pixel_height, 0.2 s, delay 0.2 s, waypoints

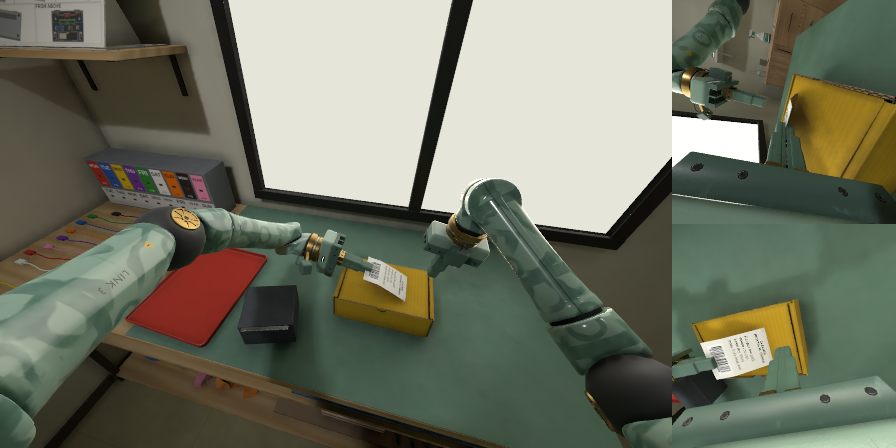R 221 438 386, -18 98 12, 95 21 -25, 0. L 75 461 416, 94 23 -27, -22 97 5, 0. Base. Head 14 38. Camera 582, 0 62 79, 100 0 0

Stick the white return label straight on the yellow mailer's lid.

R420273132500500500500 L364271103500500500501 B500500500 E498500
